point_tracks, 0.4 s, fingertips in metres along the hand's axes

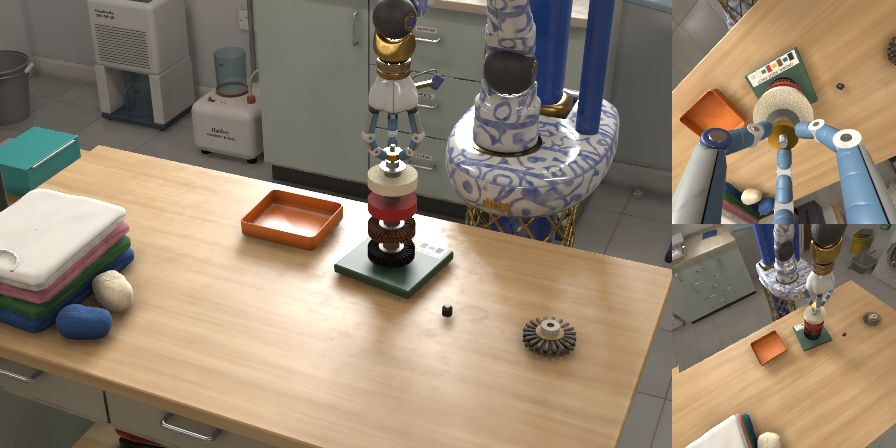R 103 -134 1858, 2 85 52, -4 52 -85, 28, tips 0 -23 145, 19 12 145, -18 11 145. Base. Camera 1105, -2 -86 -52
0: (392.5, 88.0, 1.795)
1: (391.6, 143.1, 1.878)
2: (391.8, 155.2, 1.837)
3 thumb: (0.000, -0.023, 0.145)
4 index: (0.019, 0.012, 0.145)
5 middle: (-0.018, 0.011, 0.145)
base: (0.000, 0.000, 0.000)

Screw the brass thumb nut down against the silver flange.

0: (393.4, 87.4, 1.795)
1: (399.7, 145.9, 1.866)
2: (385.5, 151.1, 1.850)
3 thumb: (0.000, -0.003, 0.135)
4 index: (-0.003, -0.005, 0.130)
5 middle: (0.003, -0.005, 0.131)
